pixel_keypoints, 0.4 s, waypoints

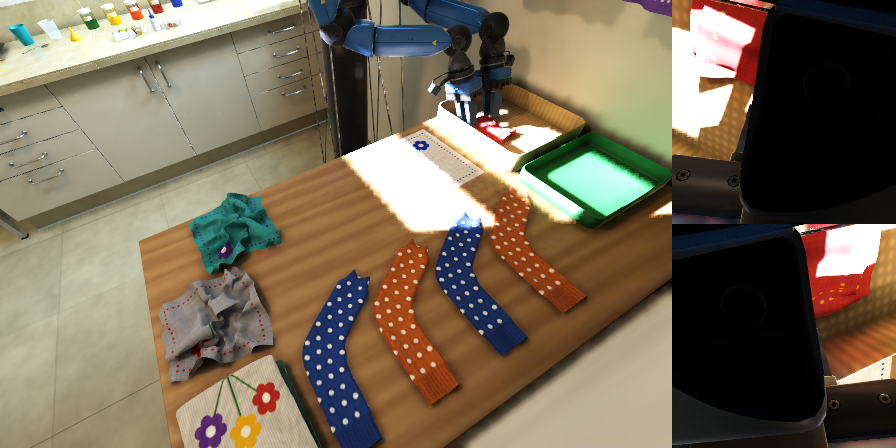R 396 -307 945, 35 79 50, 40 36 -84, 22. L 474 -343 967, 18 87 45, -41 -35 84, 22. Base. Camera 601, -8 -63 -77

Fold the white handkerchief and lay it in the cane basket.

R625265474624326482634329482 L656247474646313482657315483 B500500500
